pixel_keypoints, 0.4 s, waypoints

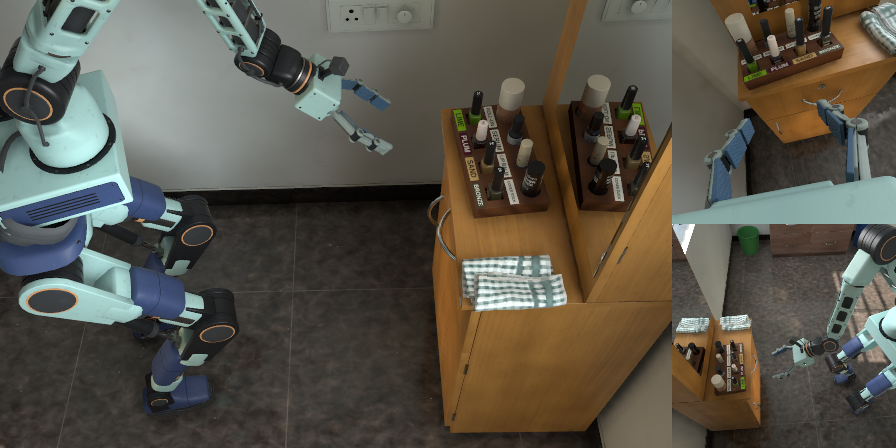R 87 -189 1312, 78 36 51, -1 82 -57, 100. Base. Camera 1817, -6 -56 -83

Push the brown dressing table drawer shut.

done
